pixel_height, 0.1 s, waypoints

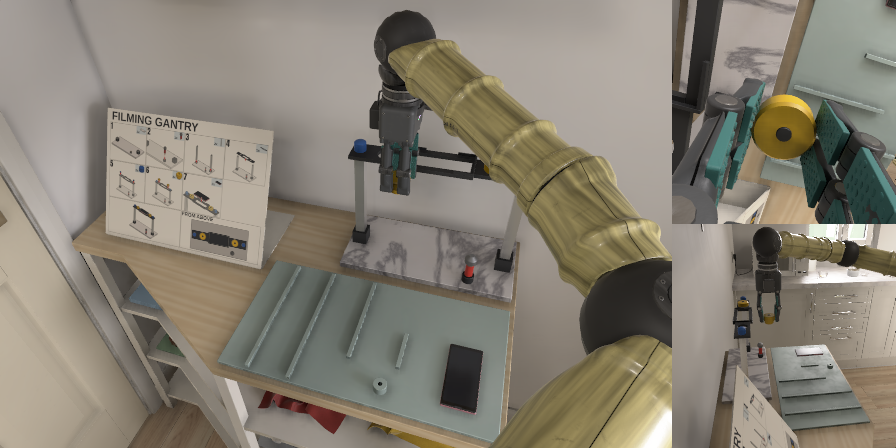R 87 491 684, 0 100 0, -33 0 -95, 39. Camera 765, -3 66 75, 100 5 0

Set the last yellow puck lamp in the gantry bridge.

R387139298501499500491
